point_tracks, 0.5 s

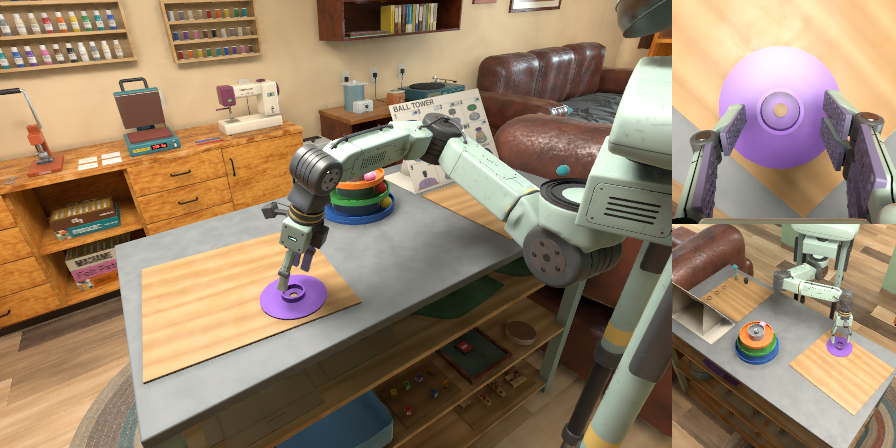R -91 101 765, -23 78 57, 37 -48 80, 68. Base. Camera 521, -6 -87 -48
0: (301.8, 226.5, 0.696)
1: (281.0, 284.4, 0.730)
2: (300.7, 259.7, 0.800)
base: (0.000, 0.000, 0.000)

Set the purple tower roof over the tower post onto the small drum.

0: (301.3, 230.6, 0.696)
1: (279.9, 288.5, 0.728)
2: (299.2, 263.6, 0.799)
